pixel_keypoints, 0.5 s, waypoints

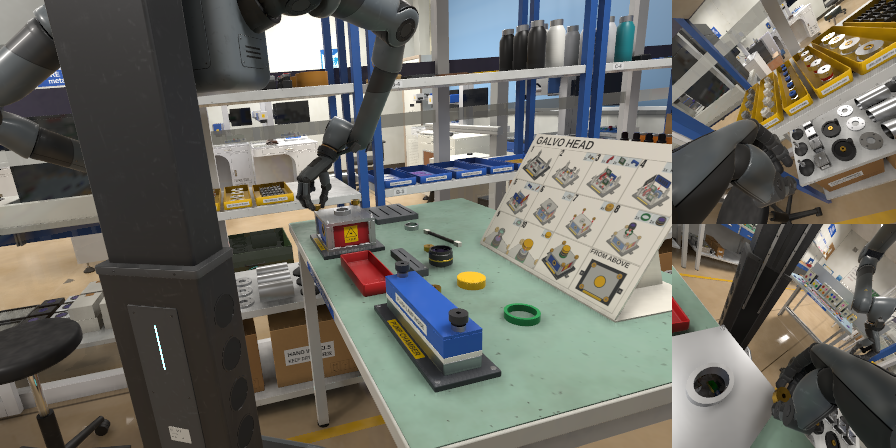R -55 -56 1194, 9 96 28, -86 21 -47, 16, tips 16 31 123, 25 64 124, 6 63 123, -13 41 60. L -535 -12 1256, 10 96 27, 45 20 -87, 12, tips 16 -32 123, 25 -61 124, 6 -61 125, -13 -40 67. Base. Camera 377, -8 -96 -28

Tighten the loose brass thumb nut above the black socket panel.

R475407500482470487475469512t502503499i500498500m500501500r500502496 L314434499323494500322491500t500500500i500500500m500500500r500500500 B500500500
